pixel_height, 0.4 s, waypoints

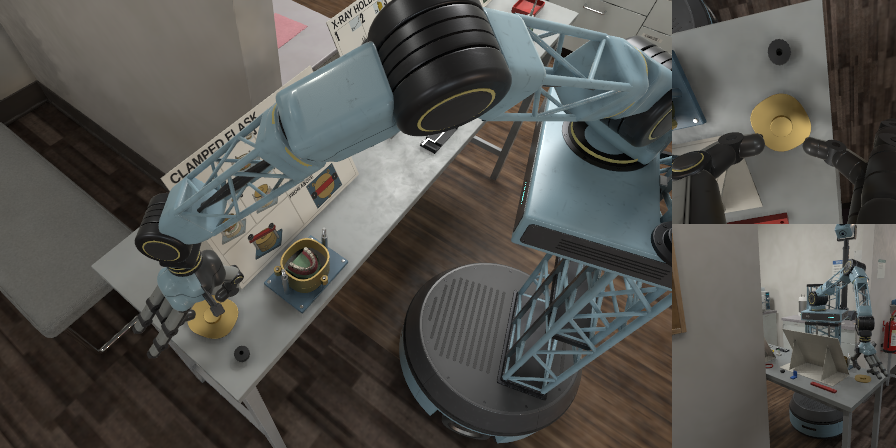R -258 869 390, -2 100 -2, -80 -3 -60, 45, tips 0 -36 158, 30 122 159, 0 33 160, -30 124 157. Base. Camera 924, 0 83 56, 100 0 0

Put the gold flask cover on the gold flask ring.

R210315012500500500501t500500500i500503497m500500500r500500500 B500500500
